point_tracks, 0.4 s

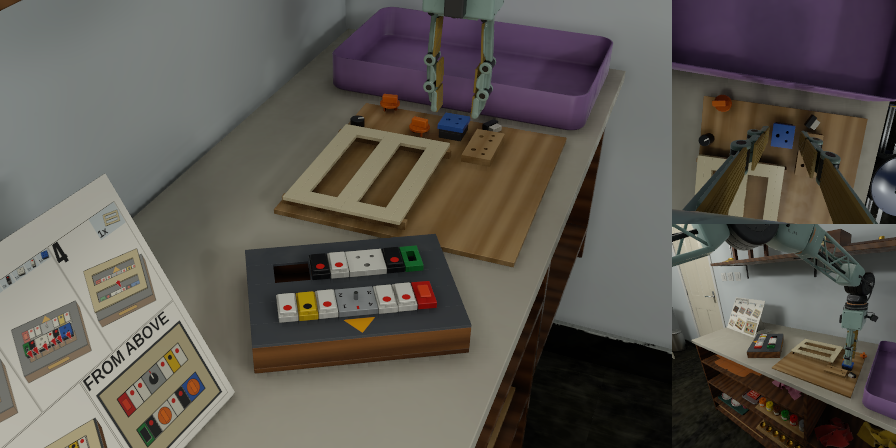R 211 -218 1540, 2 83 56, 92 20 -33, 59. Base. Camera 758, -1 -83 -56
0: (460.6, 32.6, 1.472)
1: (434.5, 94.3, 1.552)
2: (478.3, 101.4, 1.527)
base: (0.000, 0.000, 0.000)

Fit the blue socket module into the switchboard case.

0: (459.1, 40.3, 1.480)
1: (433.2, 101.3, 1.560)
2: (476.8, 108.5, 1.534)
